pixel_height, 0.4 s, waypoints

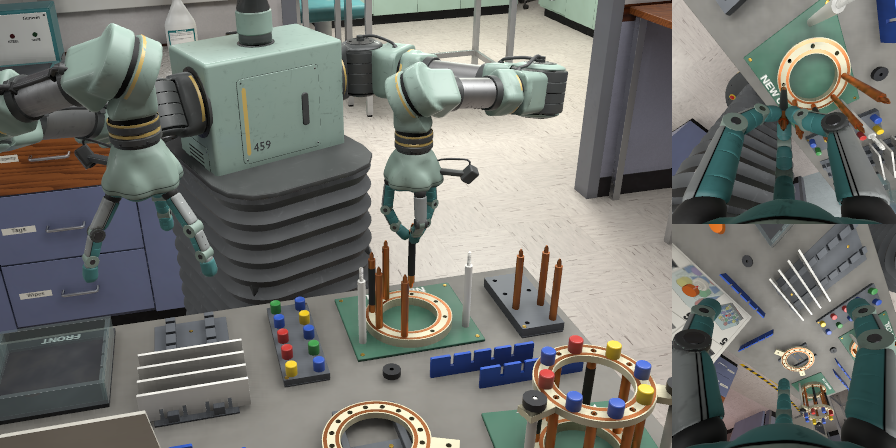R -242 458 810, 0 100 0, 85 0 53, 142, tips 0 -82 147, 71 41 147, -71 41 147. L 106 588 1079, 0 100 0, 19 0 -98, 6, tips 0 11 146, 10 -6 146, -10 -5 146. Base. Camera 730, -2 47 88, 100 3 0

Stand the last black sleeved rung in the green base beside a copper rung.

R155251272 L412232141500500500494t500487493i483510489m517510489 B500500500
